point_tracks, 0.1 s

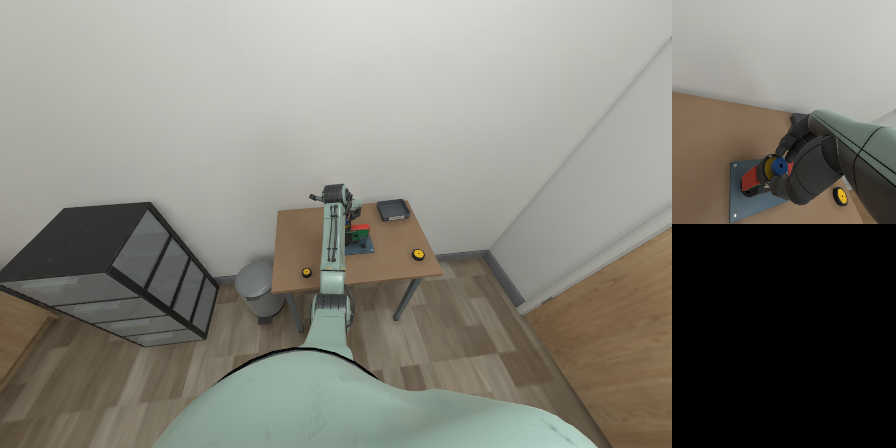R 40 -12 945, -3 69 72, 52 -61 60, 32, tips 19 31 149, 31 82 150, 9 82 149, -13 48 79. Base. Head -26 48. Camera 863, 0 -67 -74
0: (346.2, 198.2, 0.858)
1: (341.3, 223.8, 0.930)
2: (347.4, 216.4, 0.961)
3: (0.019, 0.031, 0.149)
4: (0.031, 0.082, 0.150)
5: (0.009, 0.082, 0.149)
6: (-0.013, 0.048, 0.079)
base: (0.000, 0.000, 0.000)
head: (-0.447, 0.832)

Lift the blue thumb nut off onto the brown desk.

0: (346.0, 198.2, 0.859)
1: (339.7, 222.8, 0.934)
2: (348.7, 217.4, 0.958)
3: (0.019, 0.033, 0.149)
4: (0.031, 0.080, 0.150)
5: (0.009, 0.081, 0.150)
6: (-0.014, 0.049, 0.079)
